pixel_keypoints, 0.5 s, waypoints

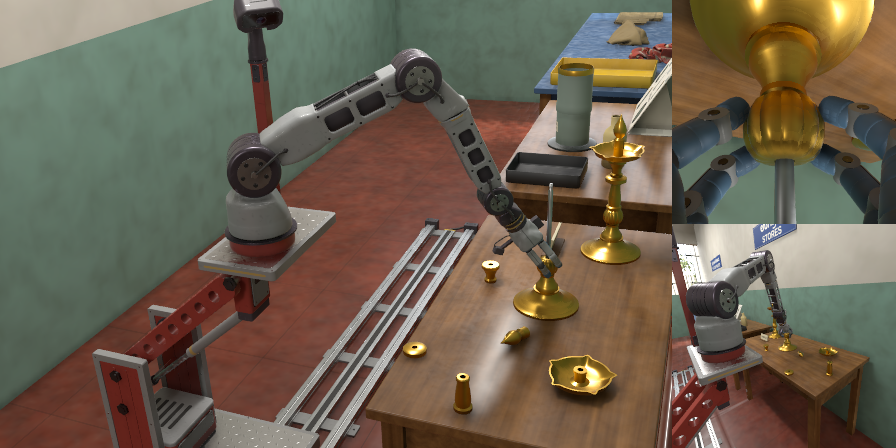R 552 102 2064, 63 67 39, -13 -40 91, 45, tips 20 -30 146, 18 31 146, -18 25 146, -18 -24 146. Base. Camera 1844, -7 -91 -41

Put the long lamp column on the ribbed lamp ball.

R658503486689562480678539492t499487501i500512500m500518501r500481501 B500500500
